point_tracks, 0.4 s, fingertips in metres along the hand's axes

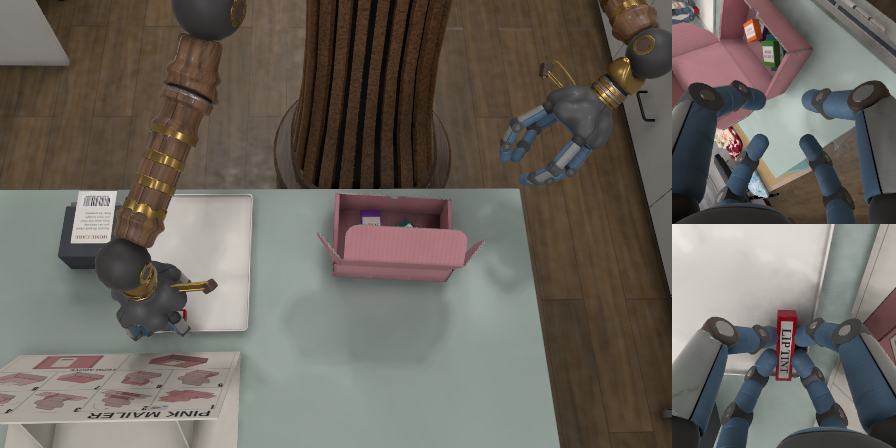R -334 175 1188, -4 40 92, -63 70 -33, 22, tips 0 -21 177, 23 3 177, 2 21 176, -19 -2 176. L 355 -110 1158, -62 62 48, 3 -59 80, 60, tips 0 40 179, 40 0 179, 0 -40 179, -40 0 179. Base. Camera 2040, 4 -40 -92
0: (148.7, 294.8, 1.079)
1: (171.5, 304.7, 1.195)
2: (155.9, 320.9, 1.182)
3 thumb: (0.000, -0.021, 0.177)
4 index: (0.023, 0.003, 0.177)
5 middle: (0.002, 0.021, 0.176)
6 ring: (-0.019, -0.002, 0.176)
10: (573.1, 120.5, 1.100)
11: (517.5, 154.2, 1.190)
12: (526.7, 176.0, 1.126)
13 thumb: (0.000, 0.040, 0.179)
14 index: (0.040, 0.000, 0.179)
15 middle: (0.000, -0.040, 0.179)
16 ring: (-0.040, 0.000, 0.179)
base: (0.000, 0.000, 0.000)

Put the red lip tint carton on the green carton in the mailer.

0: (147.7, 293.9, 1.071)
1: (168.1, 306.7, 1.185)
2: (157.7, 317.5, 1.176)
3 thumb: (0.001, -0.012, 0.173)
4 index: (0.008, -0.009, 0.169)
5 middle: (-0.003, 0.011, 0.170)
6 ring: (-0.011, 0.007, 0.172)
10: (573.2, 120.6, 1.101)
11: (517.6, 154.3, 1.190)
12: (526.8, 176.1, 1.126)
15 middle: (0.000, -0.039, 0.179)
